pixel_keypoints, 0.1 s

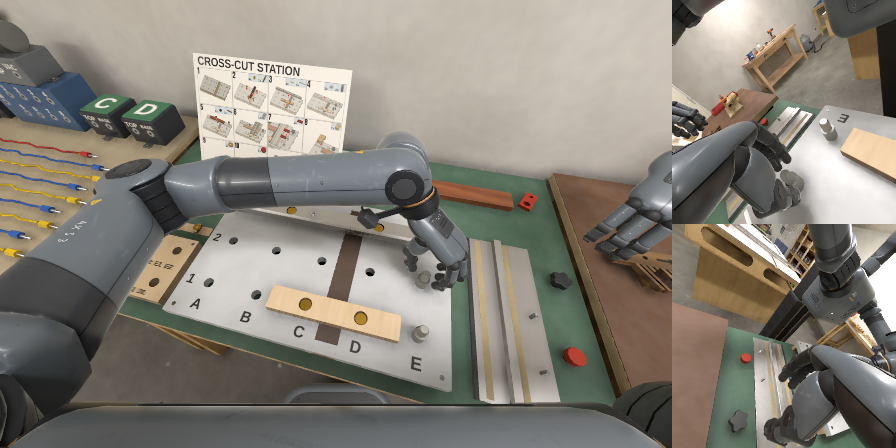R 472 23 432, -1 60 80, -76 52 -40, 53, tips 17 12 124, 27 81 125, 6 81 125, -16 81 121. L 165 90 475, -1 63 77, -82 -45 36, 32, tips 17 -22 124, 26 -71 125, 6 -70 125, -14 -64 121. Base. Head 0 53. Camera 534, 0 -60 -80

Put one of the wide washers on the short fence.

R858442501t500500500i500500500m500500500r500500500 L608519527572564523601588520t500501500i500497500m500498500r499492500 B500500500 E501500
